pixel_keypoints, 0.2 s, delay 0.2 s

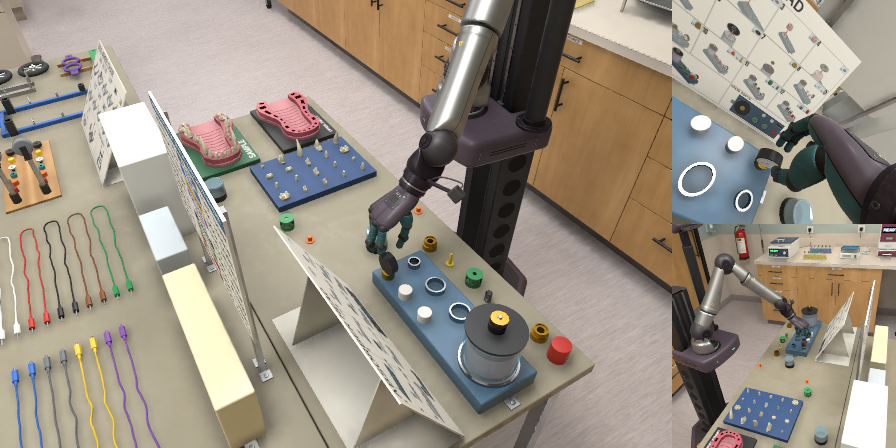R 118 50 1114, 5 74 67, -88 35 -32, 29, tips 15 25 124, 24 69 126, 6 69 126, -10 41 66, -21 39 60. Base. Camera 923, -5 -74 -67

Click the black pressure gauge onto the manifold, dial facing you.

R552488517559543515543554517t500501500i500499500m500499500r500500500l500500500 B500500500
